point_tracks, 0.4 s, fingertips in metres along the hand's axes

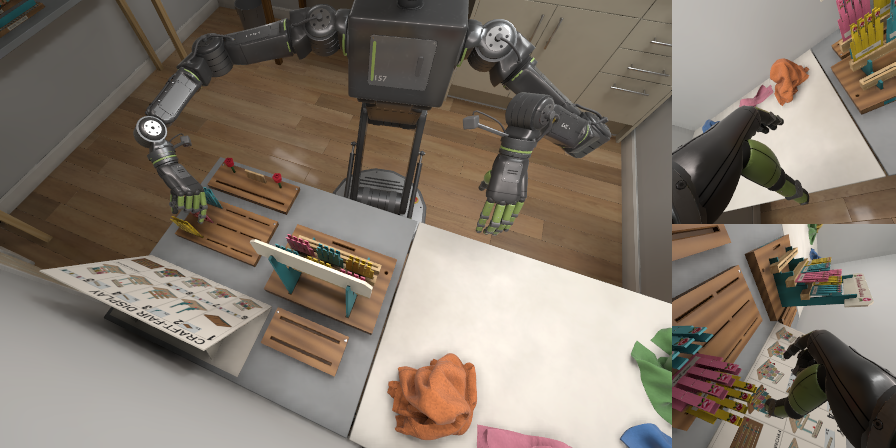R -403 -26 845, -22 89 41, 93 32 -20, 45, tips 15 6 124, 15 88 126, 7 43 75, -10 40 66, -21 39 59. L 345 -39 731, 4 46 89, 21 -87 45, 96, tips 15 12 123, 21 -106 124, 4 -106 125, -13 -107 122, -28 -104 102. Base. Camera 876, -3 -47 -88
0: (188.0, 171.1, 0.796)
1: (177.1, 209.6, 0.851)
2: (196.9, 217.0, 0.838)
3 thumb: (0.015, 0.006, 0.124)
4 index: (0.015, 0.088, 0.126)
5 middle: (0.007, 0.043, 0.075)
6 ring: (-0.010, 0.040, 0.066)
7 little: (-0.021, 0.039, 0.059)
10: (504.5, 175.7, 0.625)
11: (481.7, 186.1, 0.757)
12: (481.6, 227.8, 0.705)
13 thumb: (0.015, 0.012, 0.123)
14 index: (0.021, -0.106, 0.124)
15 middle: (0.004, -0.106, 0.125)
16 ring: (-0.013, -0.107, 0.122)
17 little: (-0.028, -0.104, 0.102)
base: (0.000, 0.000, 0.000)

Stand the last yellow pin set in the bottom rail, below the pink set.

0: (174.8, 173.7, 0.821)
1: (164.9, 210.9, 0.876)
2: (184.0, 218.1, 0.863)
5 middle: (0.007, 0.043, 0.074)
6 ring: (-0.010, 0.040, 0.065)
7 little: (-0.022, 0.039, 0.059)
10: (504.3, 175.8, 0.625)
11: (481.5, 186.2, 0.757)
12: (481.5, 227.9, 0.705)
